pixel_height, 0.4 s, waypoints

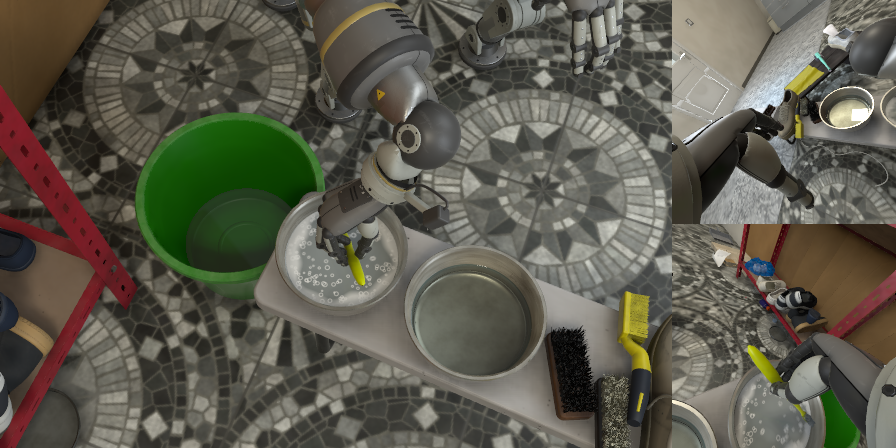R 4 908 387, 6 98 -20, -98 2 -18, 7, tips 12 28 105, 18 47 106, 3 48 106, -10 40 102, -24 42 92. L 240 718 571, 0 100 0, -39 0 92, 81, tips 13 10 103, 18 -89 104, 3 -89 105, -11 -90 102, -24 -88 86. Camera 1052, -1 90 43, 100 1 0

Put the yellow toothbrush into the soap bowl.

R348262118515497505493t501513496i499492497m500497499r500500500l500501500 L559034335
